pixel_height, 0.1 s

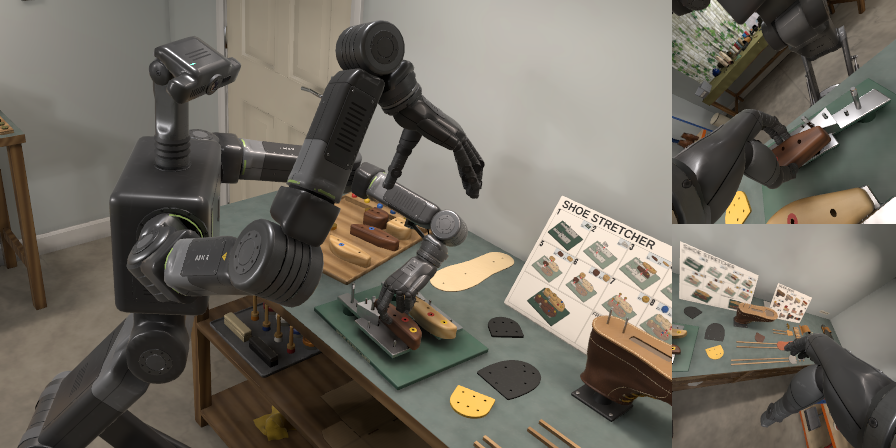R 161 444 969, 0 100 0, 100 0 5, 96, tips 15 -12 123, 21 106 124, 4 106 125, -13 107 122, -28 104 102. L 186 933 1337, -3 100 -5, 82 5 57, 37, tips 16 -21 124, 24 -73 125, 7 -73 125, -10 -43 56, -22 -42 51. Base. Camera 1022, 3 47 88, 100 -6 0

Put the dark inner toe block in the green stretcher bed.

R428182578500500500500 L395313087500500500485t503474492i499512497m499512496r500500500l500500500 B500500500
